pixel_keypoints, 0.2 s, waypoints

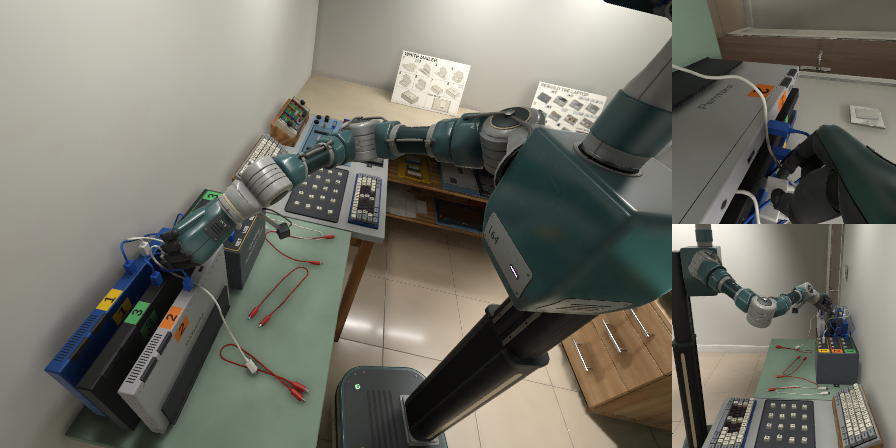R -302 58 570, -88 28 39, -12 66 -74, 2, tips 13 36 124, 15 60 125, 7 45 63, -10 43 56, -22 42 51. Base. Camera 716, 16 -72 -68

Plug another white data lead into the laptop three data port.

R382518496337539492333548499t503512496i502487496m500500500r500499500l501500500 B500500500
